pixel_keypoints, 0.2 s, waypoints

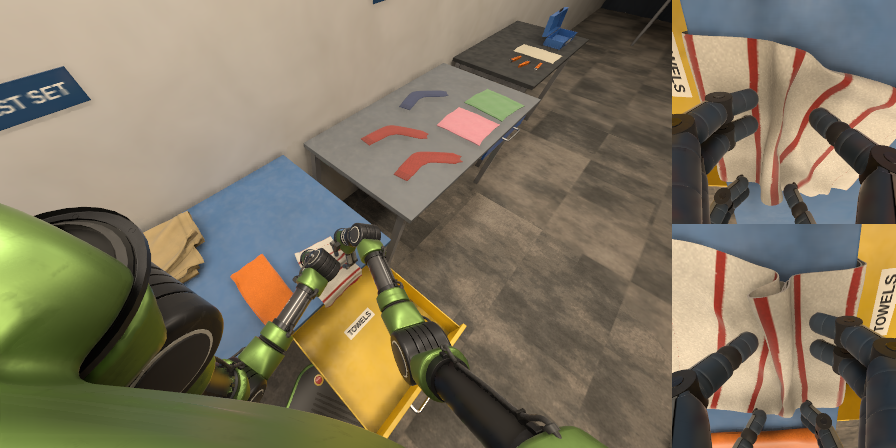R 22 132 967, -7 63 78, 67 61 -43, 40, tips 0 -29 146, 12 28 147, -12 28 147. L -67 186 929, 7 51 86, -67 -61 42, 39, tips 0 29 146, 12 -28 147, -12 -28 147. Base. Head 20 55. Camera 1713, 0 -57 -82

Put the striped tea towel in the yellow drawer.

R510517459501536466513555460t500498500i500503500m500503500 L477550456476561464489582458t500503500i500497500m500498500 B500500500
